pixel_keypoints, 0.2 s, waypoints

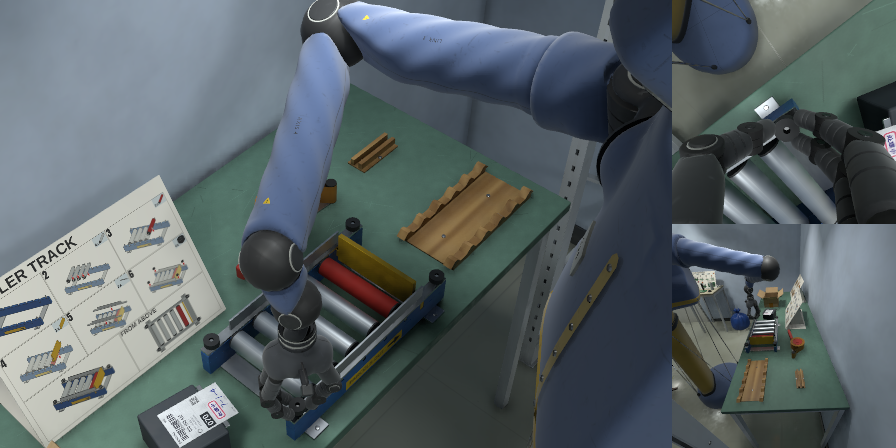R -62 299 1610, -1 69 72, -99 11 -12, 18, tips 0 -21 176, 15 20 178, -15 20 179. Base. Camera 1460, 1 -70 -72

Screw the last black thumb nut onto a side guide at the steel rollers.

R461701499473763498453764500t500499500i500501500m500501500 B500500500
